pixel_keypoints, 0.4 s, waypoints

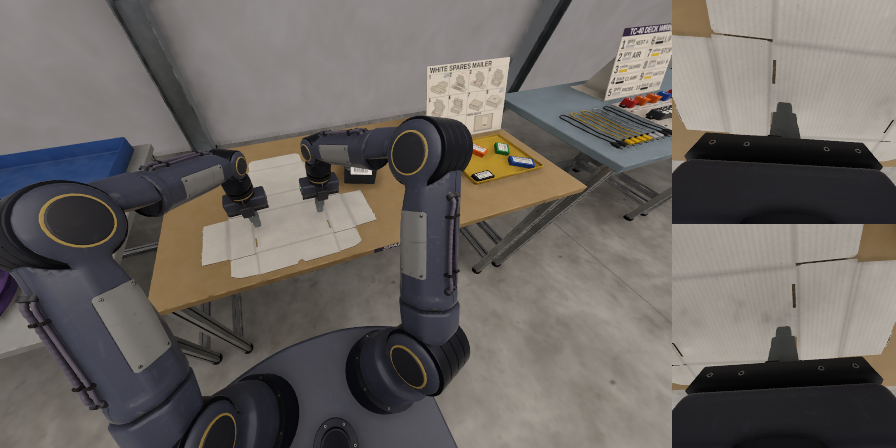R -54 -54 742, -4 62 78, 95 -23 23, 0. L -248 -4 702, 3 60 80, 95 -27 17, 0. Base. Head -18 52. Camera 598, 0 -61 -79

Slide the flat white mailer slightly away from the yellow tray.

R483444535479485529488482532 L410468538428504534418508532 B500500500
